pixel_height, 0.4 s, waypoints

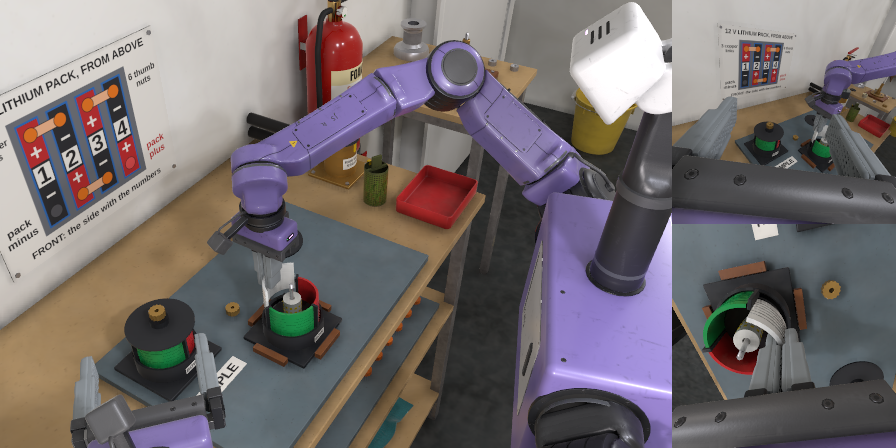R -110 727 760, 0 100 1, -86 0 51, 6. L -179 484 386, -28 7 96, 96 0 28, 94. Base. Camera 849, 0 63 78, 100 0 0

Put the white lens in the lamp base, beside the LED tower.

R270289092500500500501 B500500500
